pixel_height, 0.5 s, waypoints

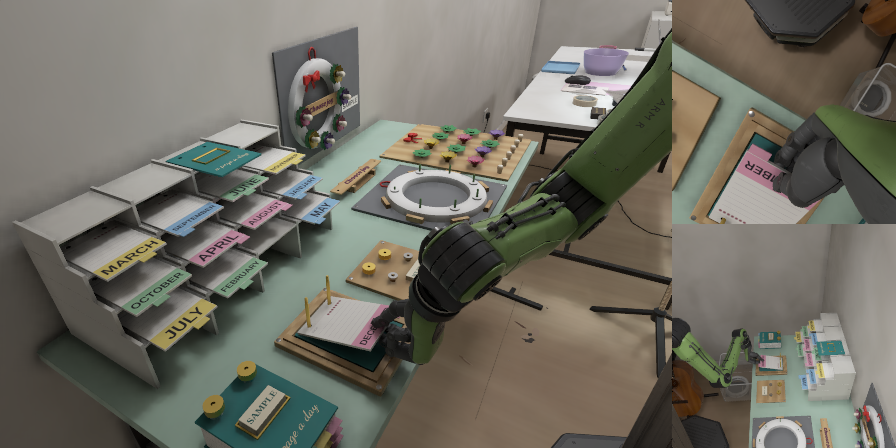R 43 476 464, -68 49 54, 42 87 -26, 0, tips 15 41 123, 23 53 125, 6 53 124, -10 43 56. Base. Camera 518, -3 53 85, 100 5 0

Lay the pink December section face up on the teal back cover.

R380327041500500500500t501507498i499496499m499496498r500499501 B499500500
